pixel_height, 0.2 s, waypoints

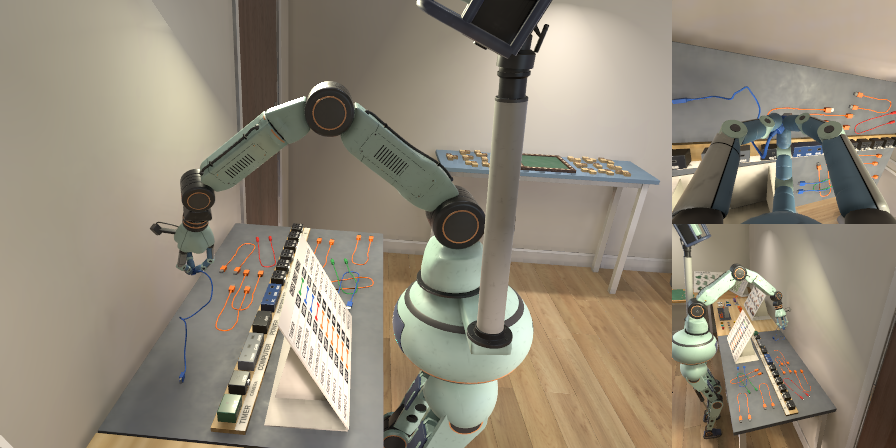R -342 637 1120, -19 94 28, 45 -17 88, 4, tips 0 -11 146, 6 4 144, -10 6 146. Base. Camera 843, 2 41 91, 100 -4 0

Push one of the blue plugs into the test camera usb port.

R197272177499503499496t499509495i499499500m508490494
